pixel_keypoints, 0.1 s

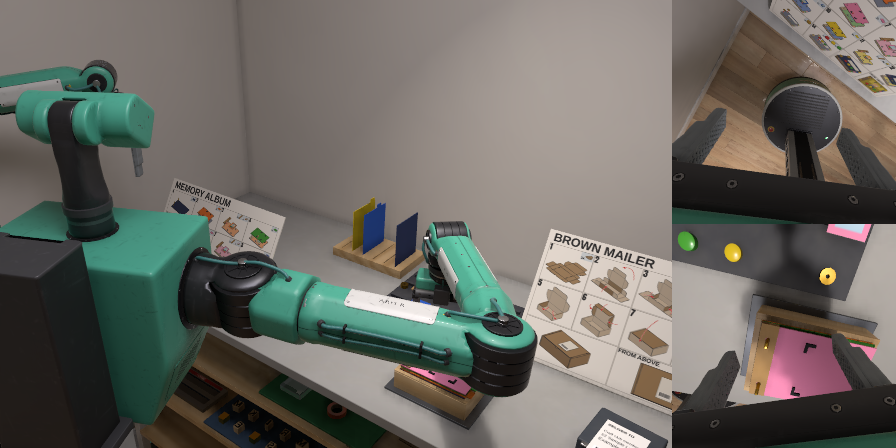R 224 214 1296, -1 89 47, 97 12 -22, 92. L -513 -128 1387, 0 90 44, 98 9 -20, 110. Base. Camera 893, 0 -90 -44

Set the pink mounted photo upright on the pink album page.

R624566519592636507642635530 L271341500305420500255413500 B500500500
